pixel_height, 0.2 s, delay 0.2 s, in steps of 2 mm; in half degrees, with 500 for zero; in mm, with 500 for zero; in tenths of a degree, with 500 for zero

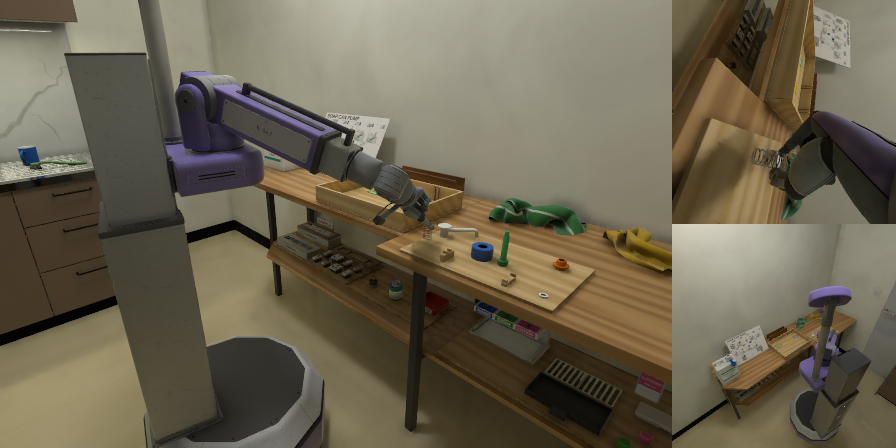R 241 401 987, 71 71 6, -9 0 100, 3, tips 15 30 122, 16 63 122, 7 33 78, -8 29 71, -17 30 61. Base. Camera 1254, -1 37 93, 100 2 0

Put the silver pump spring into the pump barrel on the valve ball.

R427210444500500500497t501512497i502489497m500499494r500499494l500501496 B500500500
